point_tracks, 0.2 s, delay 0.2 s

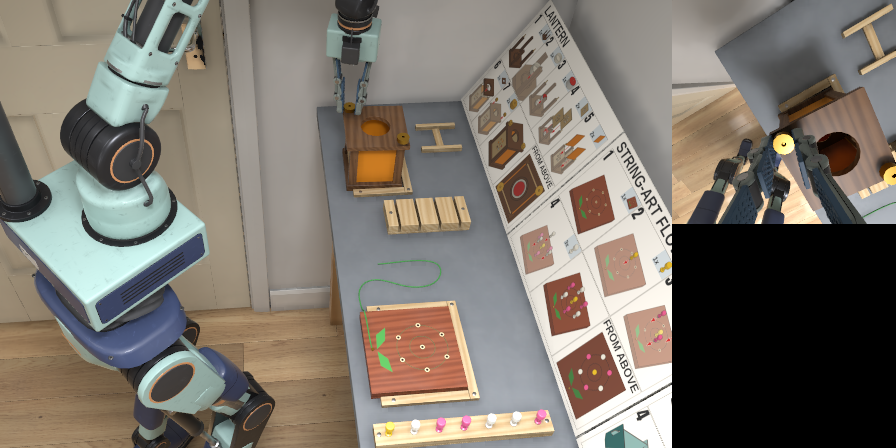R 28 -246 1431, -3 66 75, 99 14 -8, 23. Base. Camera 1061, 3 -66 -75
0: (351.9, 51.4, 1.341)
1: (338.3, 100.0, 1.433)
2: (359.5, 102.6, 1.429)
base: (0.000, 0.000, 0.000)

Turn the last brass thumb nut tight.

0: (352.0, 51.3, 1.341)
1: (329.3, 98.9, 1.434)
2: (368.7, 103.6, 1.428)
